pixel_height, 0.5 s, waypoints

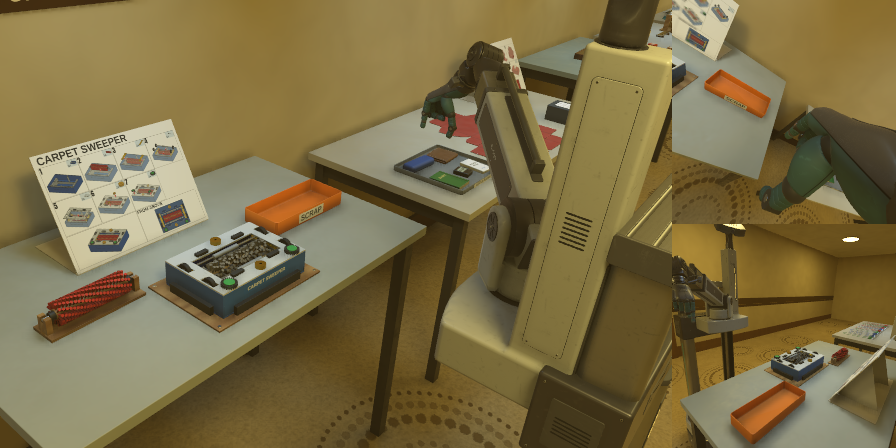R 307 577 1630, 1 100 -7, -63 6 77, 49, tips 15 2 122, 15 94 121, 6 37 87, -9 31 79, -18 33 70. Base. Camera 912, 4 48 88, 100 -8 0

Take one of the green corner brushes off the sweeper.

R393160263489547486477t501517485i500487486m500500501r500500499l500500500 B500500500
